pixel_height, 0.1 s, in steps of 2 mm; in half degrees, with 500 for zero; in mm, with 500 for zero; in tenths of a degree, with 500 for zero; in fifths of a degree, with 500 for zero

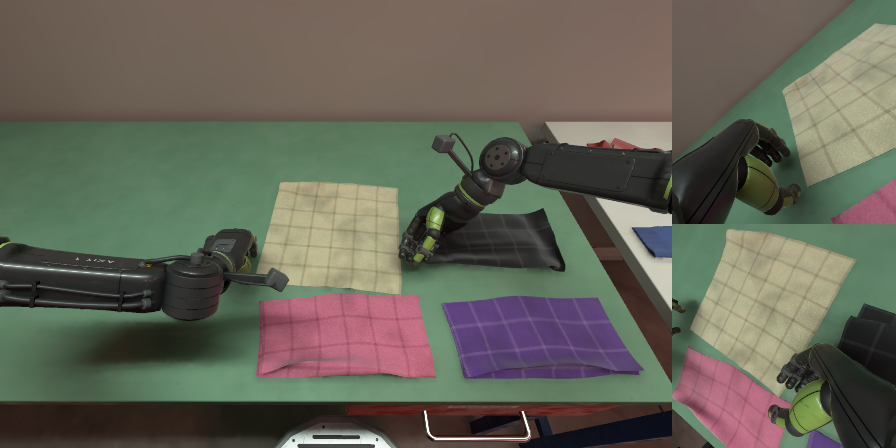R 139 506 325, -49 50 -71, -20 73 65, 29, tips 15 25 125, 21 69 125, 4 69 125, -13 70 122, -27 71 110. L -170 545 327, -2 98 18, 2 18 -98, 37, tips 15 -21 124, 21 -73 126, 4 -73 125, -12 -73 121, -28 -76 109. Base. Head 0 52. Camera 1402, 0 79 62, 100 0 0

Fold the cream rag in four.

R414247458513498497517t500491500i500508500m500508500r500507500l500508499 L244258439495500500509t500505500i500496500m500496500r500496500l500496500 B500500500 E500500
